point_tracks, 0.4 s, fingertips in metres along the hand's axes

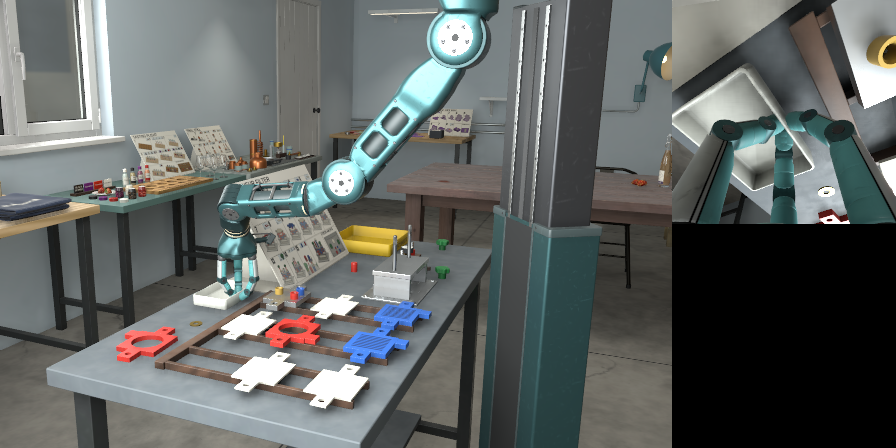R -230 163 1505, -1 98 22, 13 22 -97, 0, tips 0 -7 151, 9 5 152, -6 3 151. Base. Camera 1316, 1 -98 -22
0: (236.1, 242.8, 1.479)
1: (237.5, 290.8, 1.515)
2: (237.3, 293.5, 1.495)
3 thumb: (0.000, -0.007, 0.151)
4 index: (0.009, 0.005, 0.152)
5 middle: (-0.006, 0.003, 0.151)
base: (0.000, 0.000, 0.000)

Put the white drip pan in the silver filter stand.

0: (245.9, 226.7, 1.458)
1: (247.0, 275.0, 1.499)
2: (247.0, 278.9, 1.470)
3 thumb: (0.000, 0.007, 0.142)
4 index: (-0.014, -0.008, 0.136)
5 middle: (0.015, -0.008, 0.136)
